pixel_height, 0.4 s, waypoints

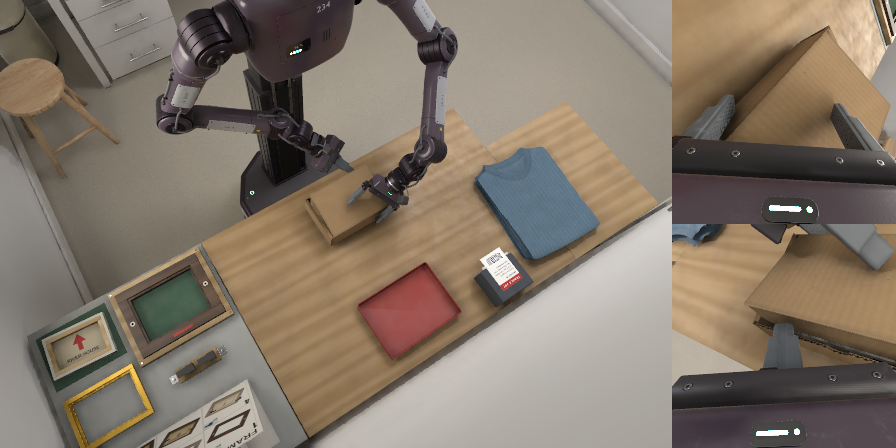R 94 1388 725, 74 63 -23, -49 27 -83, 0. L 144 1409 595, -61 70 -37, -79 -56 26, 108. Base. Camera 1479, 3 93 36, 100 -4 0

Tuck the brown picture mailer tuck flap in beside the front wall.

R333166125499501499500 L364211046501500496499 B500500500
